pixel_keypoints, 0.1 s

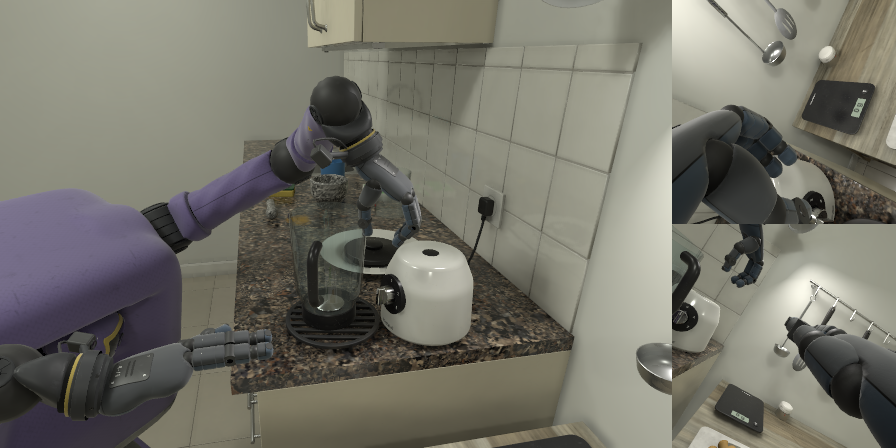R -139 194 494, 58 62 53, 79 -59 -18, 26, tips 52 88 63, 26 130 85, 7 130 85. L 73 12 648, -9 86 50, -96 -21 19, 32, tips 17 -16 105, 26 -63 107, 7 -63 107. Camera 482, 0 -93 -37

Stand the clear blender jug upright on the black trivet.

R294674501368761500394733501t500500500i500499501m500499500 L575446510537539511566551523t500500500i500500500m500500500
